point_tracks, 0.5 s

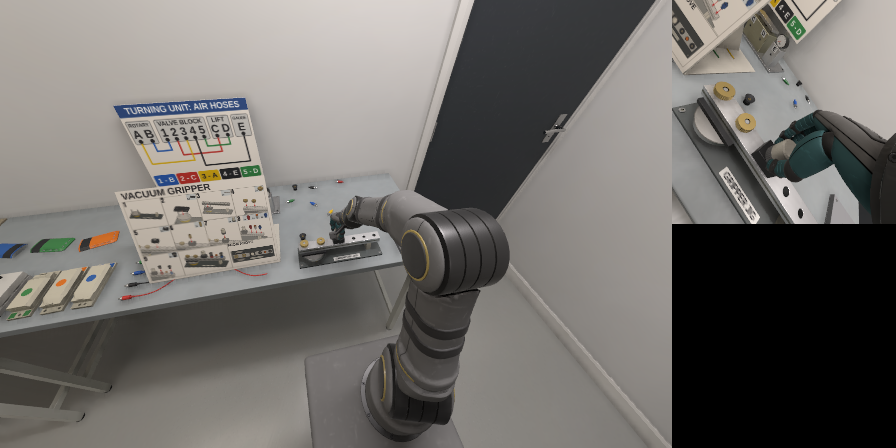R 7 34 750, 0 70 72, -43 -65 63, 19, tips 13 24 104, 19 55 105, 3 55 105. Base. Camera 1518, 0 -69 -72
0: (337.4, 206.2, 0.664)
1: (339.7, 237.1, 0.737)
2: (334.7, 229.3, 0.762)
3: (0.013, 0.024, 0.104)
4: (0.019, 0.055, 0.105)
5: (0.003, 0.055, 0.105)
base: (0.000, 0.000, 0.000)

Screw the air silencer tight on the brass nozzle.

0: (337.6, 206.1, 0.663)
1: (336.5, 235.7, 0.741)
2: (338.2, 230.6, 0.757)
3: (0.015, 0.041, 0.098)
4: (0.017, 0.042, 0.100)
5: (0.004, 0.048, 0.102)
